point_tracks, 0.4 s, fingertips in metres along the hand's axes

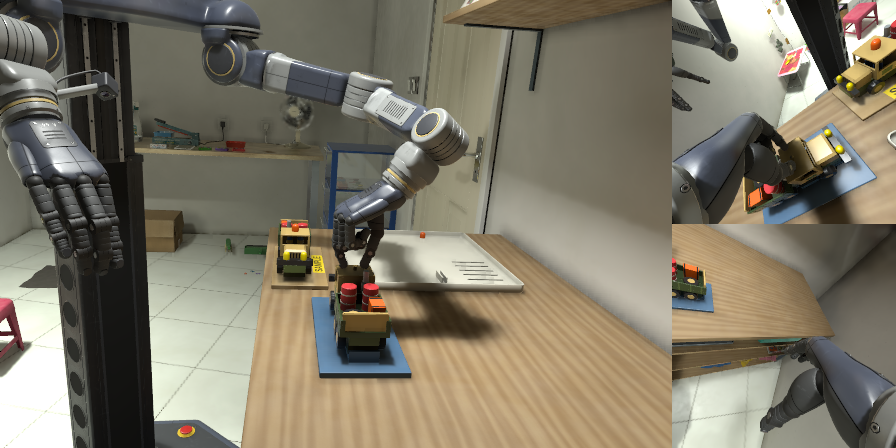R -281 24 544, -6 96 27, 80 21 -57, 96, tips 15 -12 123, 21 106 124, 4 106 125, -13 107 122, -28 104 102. L 31 59 807, -6 96 27, 99 4 10, 8, tips 15 -32 125, 15 -66 127, 6 -44 74, -10 -40 66, -21 -39 60. Base. Camera 387, 6 -96 -27
0: (71.8, 134.9, 0.512)
1: (56.2, 233.0, 0.577)
2: (109.1, 257.5, 0.511)
3 thumb: (0.015, -0.012, 0.123)
4 index: (0.021, 0.106, 0.124)
5 middle: (0.004, 0.106, 0.125)
6 ring: (-0.013, 0.107, 0.122)
7 little: (-0.028, 0.104, 0.102)
10: (359.6, 187.1, 0.775)
11: (362.5, 259.2, 0.808)
12: (345.6, 258.7, 0.806)
13 thumb: (0.015, -0.032, 0.125)
14 index: (0.015, -0.066, 0.127)
15 middle: (0.006, -0.044, 0.074)
16 ring: (-0.010, -0.040, 0.066)
17 little: (-0.021, -0.039, 0.060)
base: (0.000, 0.000, 0.000)

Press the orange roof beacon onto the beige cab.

0: (72.1, 135.4, 0.512)
1: (56.3, 233.3, 0.577)
2: (109.3, 258.0, 0.511)
10: (361.5, 175.2, 0.772)
11: (365.0, 248.1, 0.806)
12: (346.5, 247.6, 0.802)
13 thumb: (0.015, -0.029, 0.124)
14 index: (0.015, -0.065, 0.125)
15 middle: (0.006, -0.043, 0.074)
